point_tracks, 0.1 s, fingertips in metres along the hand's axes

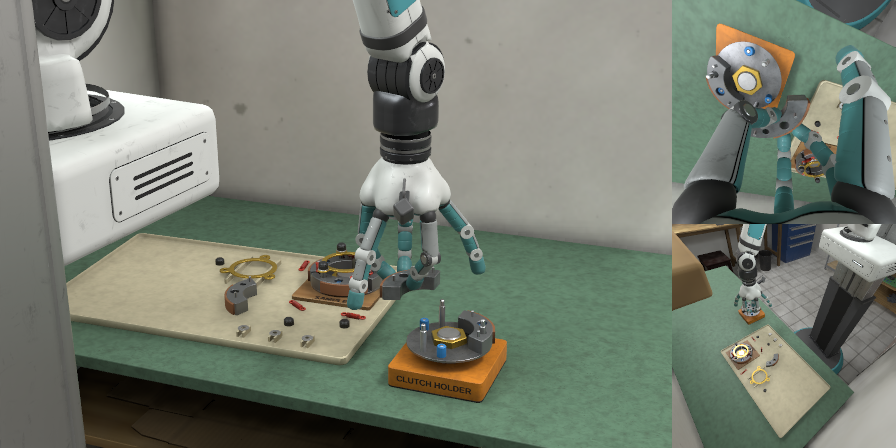R 83 60 1359, 1 93 37, -53 -30 79, 21, tips 0 -18 146, 89 -29 145, 11 15 145, -10 15 146, -89 -29 145. Base. Camera 667, -2 -93 -37
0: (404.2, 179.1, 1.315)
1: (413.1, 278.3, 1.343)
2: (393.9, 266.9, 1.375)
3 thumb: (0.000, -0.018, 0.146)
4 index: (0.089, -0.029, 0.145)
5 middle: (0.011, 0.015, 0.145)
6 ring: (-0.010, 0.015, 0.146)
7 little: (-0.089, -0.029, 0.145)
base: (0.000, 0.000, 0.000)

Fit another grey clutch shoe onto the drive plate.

0: (421.3, 182.9, 1.306)
1: (428.1, 280.2, 1.340)
2: (413.3, 273.6, 1.359)
3 thumb: (0.000, 0.000, 0.135)
4 index: (0.090, -0.029, 0.145)
5 middle: (0.006, 0.001, 0.138)
6 ring: (-0.005, 0.000, 0.137)
